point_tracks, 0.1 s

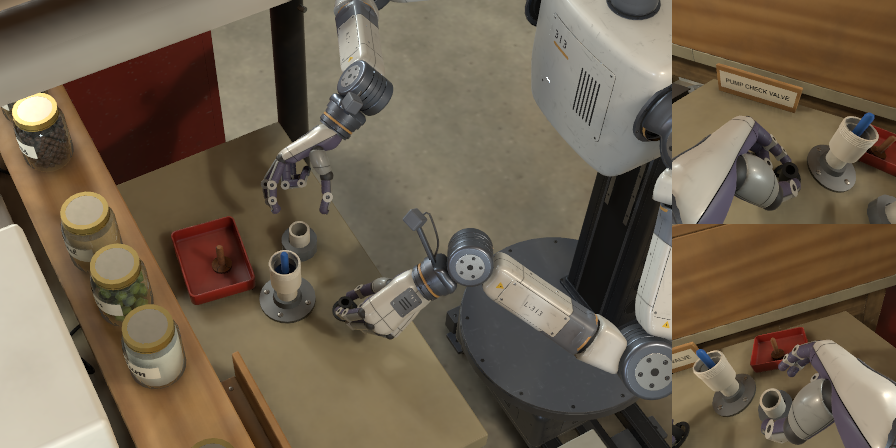R -60 -30 1848, -2 100 9, -100 -2 3, 64, tips 15 7 124, 24 86 125, 6 86 126, -10 40 66, -21 39 60. L 16 129 1766, -62 9 78, 52 -69 50, 10, tips 15 -26 125, 16 -59 126, 6 -44 67, -10 -40 60, -21 -40 54. Camera 1547, -1 -60 -80
0: (299.7, 131.8, 1.837)
1: (324.2, 205.2, 1.847)
2: (273.2, 204.2, 1.850)
3: (0.015, 0.007, 0.124)
4: (0.024, 0.086, 0.125)
5: (0.006, 0.086, 0.126)
6: (-0.010, 0.040, 0.066)
7: (-0.021, 0.039, 0.060)
10: (395.8, 301.8, 1.673)
11: (350.2, 297.8, 1.774)
12: (340.3, 311.7, 1.759)
13: (0.015, -0.026, 0.125)
14: (0.016, -0.059, 0.126)
15: (0.006, -0.044, 0.067)
16: (-0.010, -0.040, 0.060)
17: (-0.021, -0.040, 0.054)

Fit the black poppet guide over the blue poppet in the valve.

0: (299.6, 131.7, 1.838)
1: (324.3, 205.1, 1.847)
2: (273.1, 204.2, 1.850)
3: (0.015, 0.006, 0.124)
4: (0.024, 0.086, 0.126)
5: (0.006, 0.087, 0.125)
6: (-0.010, 0.041, 0.066)
7: (-0.021, 0.039, 0.059)
10: (387.6, 282.9, 1.642)
11: (340.0, 282.3, 1.741)
12: (333.2, 291.6, 1.731)
13: (0.016, -0.033, 0.123)
14: (0.017, -0.052, 0.124)
16: (-0.010, -0.041, 0.059)
17: (-0.021, -0.041, 0.054)
